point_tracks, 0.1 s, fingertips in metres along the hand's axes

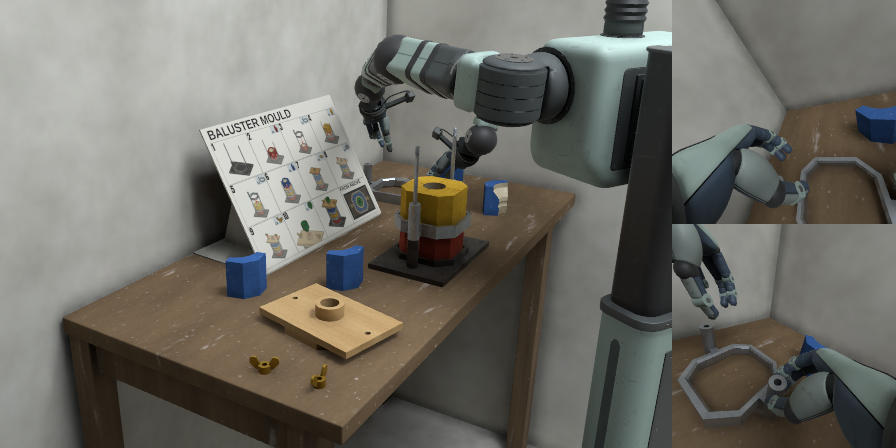R 233 -110 1784, -58 69 43, 25 -36 90, 14, tips 13 26 104, 21 53 105, 5 53 104, -8 35 48. L 126 -198 1817, 31 86 40, 17 36 -92, 38, tips 13 -14 104, 20 -65 105, 5 -65 105, -8 -34 56. Base. Camera 598, 0 -93 -36
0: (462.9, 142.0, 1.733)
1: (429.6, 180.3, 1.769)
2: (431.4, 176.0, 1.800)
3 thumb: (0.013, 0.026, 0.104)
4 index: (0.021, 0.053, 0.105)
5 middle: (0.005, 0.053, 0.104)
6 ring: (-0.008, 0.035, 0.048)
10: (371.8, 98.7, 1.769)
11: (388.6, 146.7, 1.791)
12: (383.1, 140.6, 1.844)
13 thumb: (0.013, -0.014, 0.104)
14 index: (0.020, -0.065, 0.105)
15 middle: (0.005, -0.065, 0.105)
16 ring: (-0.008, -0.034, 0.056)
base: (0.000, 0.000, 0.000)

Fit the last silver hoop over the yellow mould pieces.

0: (473.6, 142.4, 1.732)
1: (440.4, 180.3, 1.771)
2: (440.9, 177.8, 1.790)
3 thumb: (0.015, 0.044, 0.097)
4 index: (0.018, 0.043, 0.102)
5 middle: (0.005, 0.046, 0.101)
6 ring: (-0.008, 0.035, 0.047)
10: (371.9, 98.7, 1.769)
11: (388.6, 146.7, 1.790)
12: (383.0, 140.6, 1.844)
14 index: (0.020, -0.064, 0.105)
